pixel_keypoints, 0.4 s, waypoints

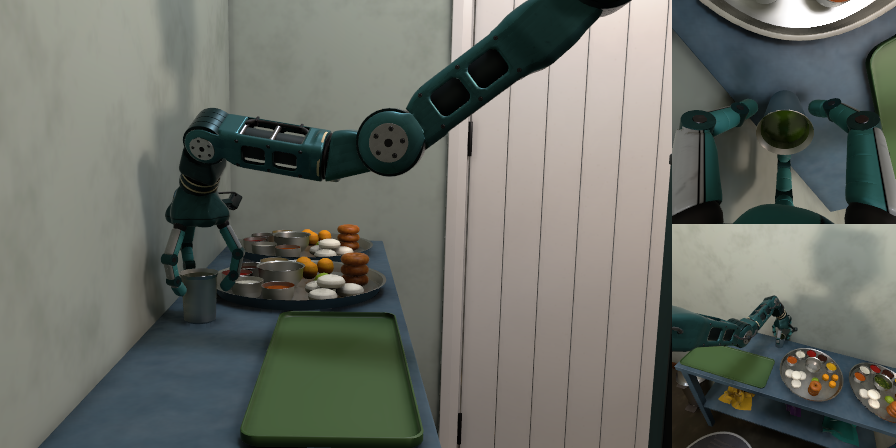R -218 91 1114, -1 99 15, 49 13 -86, 67, tips 0 -44 152, 36 21 152, -36 21 152. Base. Camera 323, 1 -99 -15

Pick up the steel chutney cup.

R362482501355585503373604499t500498500i503502500m497502500 B500500500
